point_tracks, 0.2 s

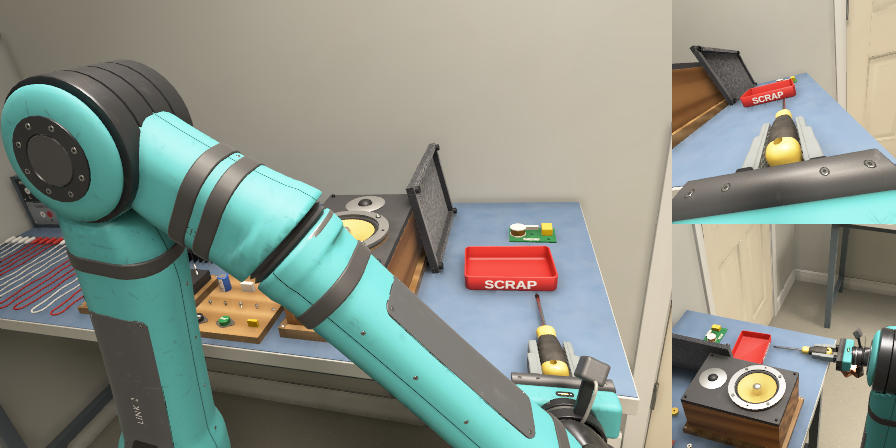R 294 176 621, 27 -39 88, 95 -2 -30, 33. Camera 476, -15 -90 -42
0: (564.7, 418.5, 0.516)
1: (528.5, 349.9, 0.629)
2: (570.7, 352.4, 0.614)

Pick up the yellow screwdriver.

0: (565.0, 418.8, 0.515)
1: (532.6, 350.4, 0.628)
2: (566.7, 352.4, 0.615)
